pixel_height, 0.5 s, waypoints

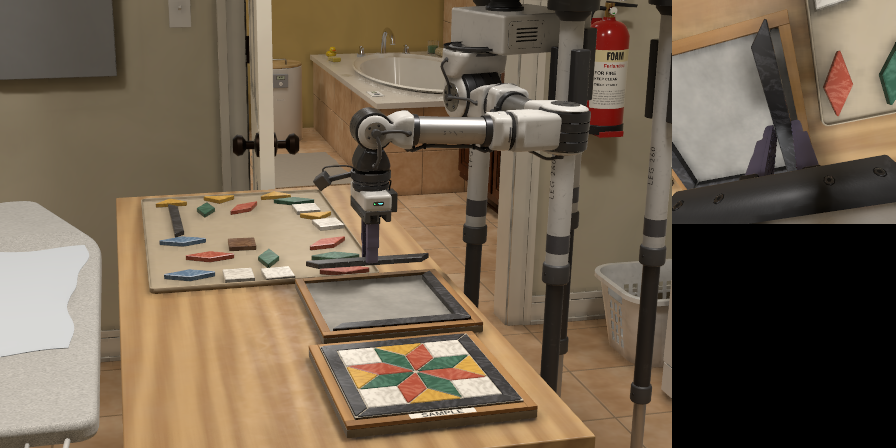R 59 586 1728, 0 100 0, -21 0 98, 20. Base. Camera 655, 0 29 96, 100 0 0

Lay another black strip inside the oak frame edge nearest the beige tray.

R367267040500500500494 B500500500
